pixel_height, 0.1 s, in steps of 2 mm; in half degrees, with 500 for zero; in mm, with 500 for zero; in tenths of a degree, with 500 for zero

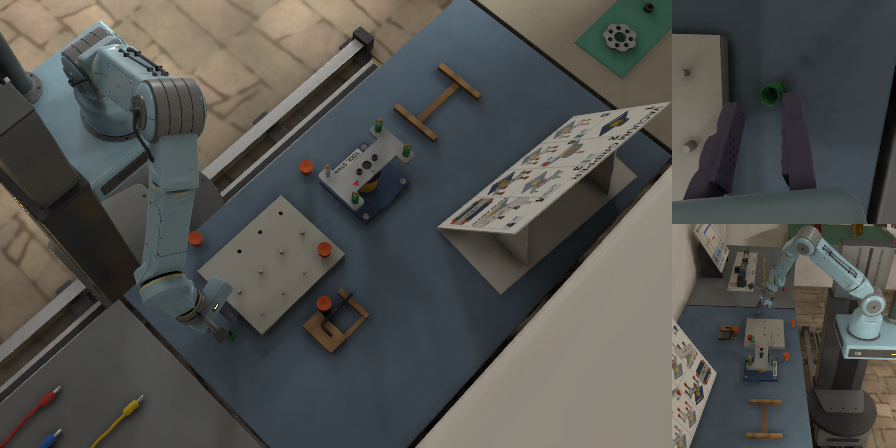R -198 1539 390, 46 85 -27, -51 1 -86, 29. Base. Camera 2387, 2 93 37, 100 -2 0

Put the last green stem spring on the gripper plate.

R224335418500500500500 B500500500
